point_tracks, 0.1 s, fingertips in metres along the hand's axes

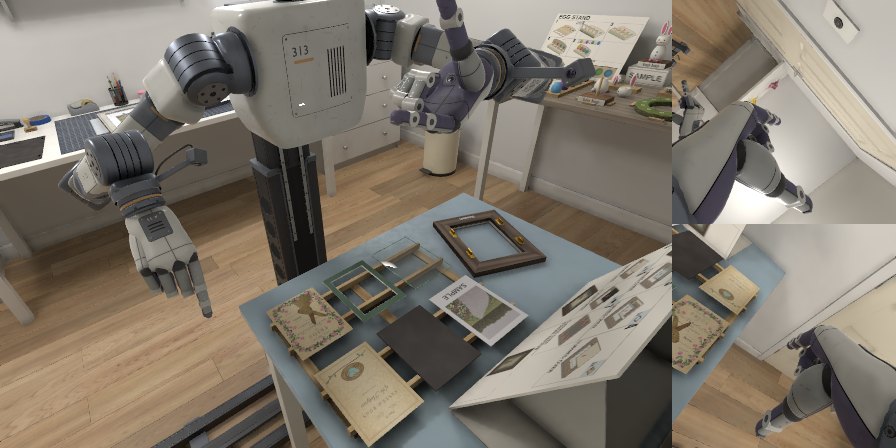R -223 102 593, 7 82 57, 59 42 -69, 72, tips 15 -12 123, 15 106 124, 6 44 74, -10 40 66, -21 39 60. L 81 -153 355, -60 -22 -77, 36 -93 -2, 72, tips 15 12 123, 15 -106 124, 6 -44 75, -10 -40 66, -21 -39 60. Base. Camera 571, -7 -82 -57
0: (167.2, 225.5, 0.525)
1: (183.0, 273.1, 0.624)
2: (202.5, 304.9, 0.561)
3 thumb: (0.015, -0.012, 0.123)
4 index: (0.015, 0.106, 0.124)
5 middle: (0.006, 0.044, 0.074)
6 ring: (-0.010, 0.040, 0.066)
7 little: (-0.021, 0.039, 0.060)
10: (464.6, 115.5, 0.448)
11: (439.9, 13.5, 0.354)
12: (403.7, 105.8, 0.356)
13 thumb: (0.015, 0.012, 0.123)
14 index: (0.015, -0.106, 0.124)
15 middle: (0.006, -0.044, 0.075)
16 ring: (-0.010, -0.040, 0.066)
17 little: (-0.021, -0.039, 0.060)
base: (0.000, 0.000, 0.000)

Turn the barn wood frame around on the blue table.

0: (167.3, 225.3, 0.525)
1: (183.0, 273.0, 0.624)
2: (202.5, 304.7, 0.561)
4 index: (0.016, 0.106, 0.124)
7 little: (-0.021, 0.039, 0.059)
10: (477.7, 103.9, 0.464)
11: (547.8, 1.3, 0.353)
12: (480.2, 63.0, 0.343)
14 index: (0.016, -0.106, 0.124)
15 middle: (0.006, -0.043, 0.075)
16 ring: (-0.010, -0.041, 0.066)
17 little: (-0.021, -0.040, 0.061)
